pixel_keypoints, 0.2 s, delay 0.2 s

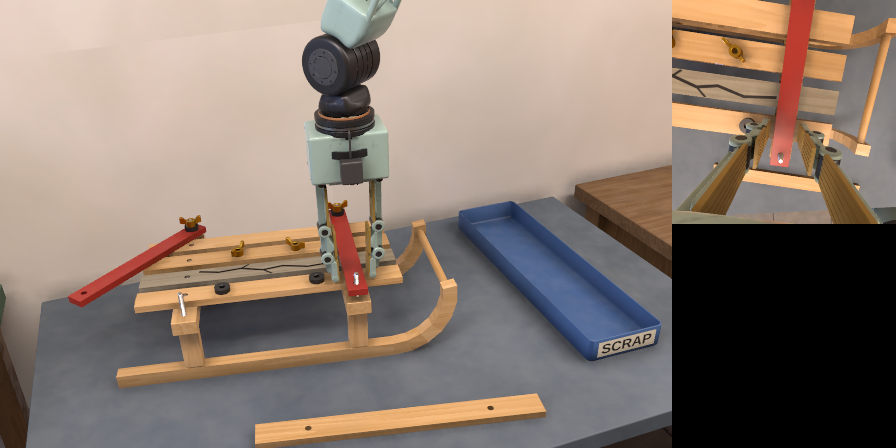R 27 64 1133, 6 88 47, 99 -11 8, 48. Base. Camera 764, -5 -88 -47

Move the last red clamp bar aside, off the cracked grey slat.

R512459500507557501523555498 B500500500
